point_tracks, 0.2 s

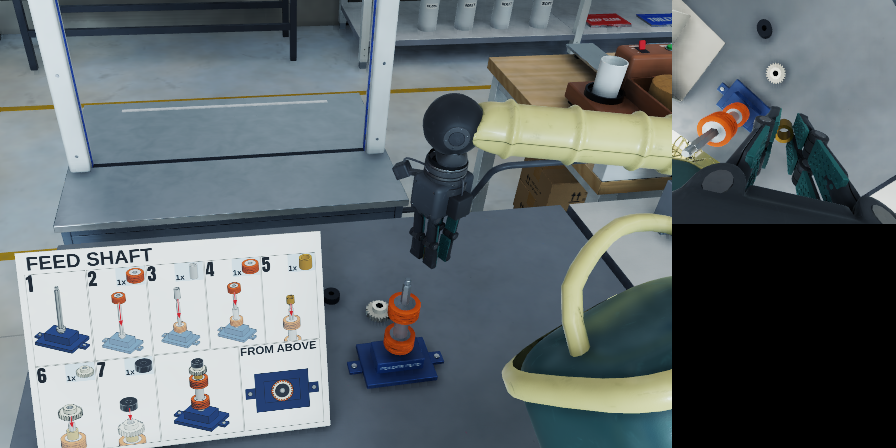R 156 40 1056, -5 79 62, 79 -35 51, 19. Base. Camera 850, 4 -79 -61
0: (441.0, 187.4, 0.982)
1: (421.6, 251.9, 1.046)
2: (438.6, 243.0, 1.066)
base: (0.000, 0.000, 0.000)

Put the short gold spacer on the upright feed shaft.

0: (435.3, 181.6, 0.935)
1: (417.3, 248.7, 1.001)
2: (431.3, 241.5, 1.017)
